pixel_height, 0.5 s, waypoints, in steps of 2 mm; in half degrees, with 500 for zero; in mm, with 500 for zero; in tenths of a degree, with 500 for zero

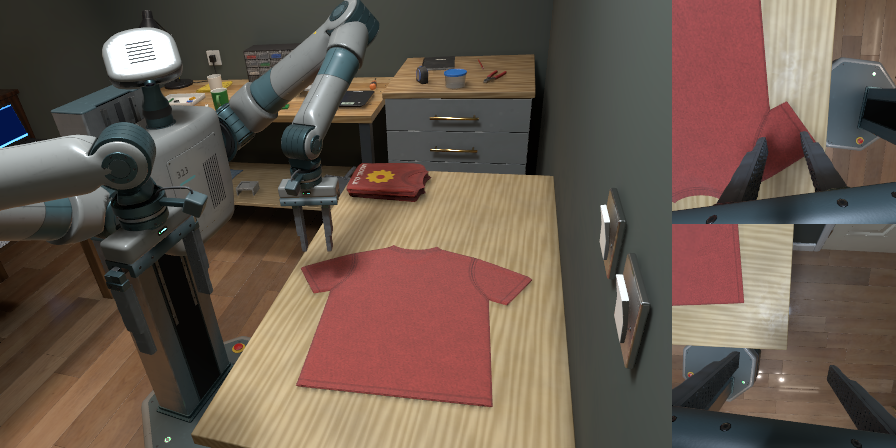R -292 490 604, 0 100 0, -39 0 -92, 128. L -113 662 1028, 0 100 0, -99 0 14, 48. Base. Camera 1572, -5 51 86, 99 10 0

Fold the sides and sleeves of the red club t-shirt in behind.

R176312541500500500500 L311249440500465500493 B500500500
